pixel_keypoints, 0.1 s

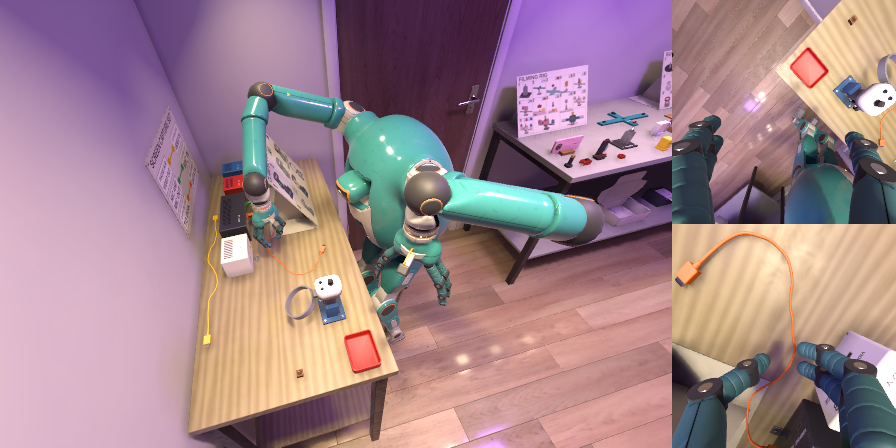R -222 52 1053, 7 72 69, -74 51 -45, 28, tips 0 -23 145, 12 22 147, -12 22 147. L 161 120 643, 7 72 69, -83 -35 44, 126, tips 0 75 145, 12 -74 147, -12 -74 147. Base. Camera 837, -7 -72 -69

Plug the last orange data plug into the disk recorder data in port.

R442484501454519496444525506t500500500i500500500m500499500 L580525500543561500607605500 B500500500
